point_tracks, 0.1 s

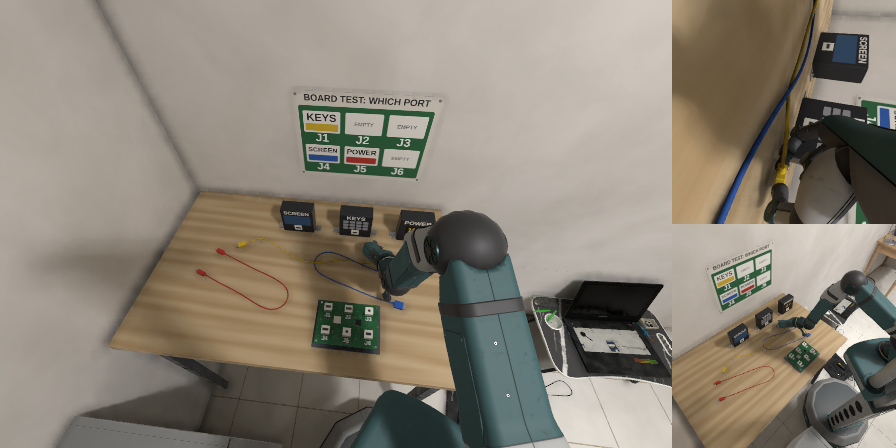R 155 84 935, 46 -10 88, -80 -48 36, 4, tips 16 32 107, 24 58 109, 6 45 63. Base. Head 38 51. Camera 783, 0 -64 -77
0: (368.1, 254.9, 0.829)
1: (383.7, 249.5, 0.930)
2: (377.6, 245.8, 0.939)
3: (0.016, 0.032, 0.107)
4: (0.024, 0.058, 0.109)
5: (0.006, 0.045, 0.063)
base: (0.000, 0.000, 0.000)
head: (0.662, 0.883)

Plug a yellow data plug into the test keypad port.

0: (367.8, 252.6, 0.819)
1: (383.1, 247.2, 0.921)
2: (378.0, 244.3, 0.928)
3: (0.018, 0.044, 0.100)
4: (0.021, 0.045, 0.100)
